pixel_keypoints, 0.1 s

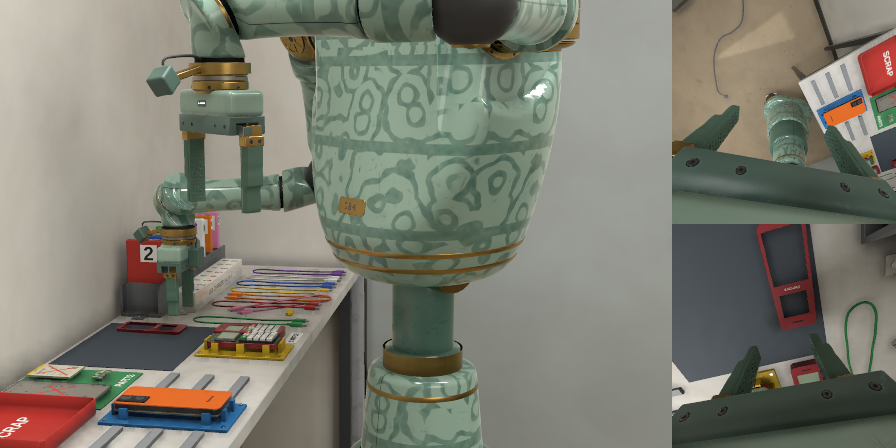R -297 155 1821, 1 99 16, 21 -15 97, 64. L -130 -32 1091, 0 99 16, -61 -12 78, 110. Base. Camera 503, 0 -99 -16

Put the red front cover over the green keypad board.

R325530516318628516335613516 L384300500 B500500500
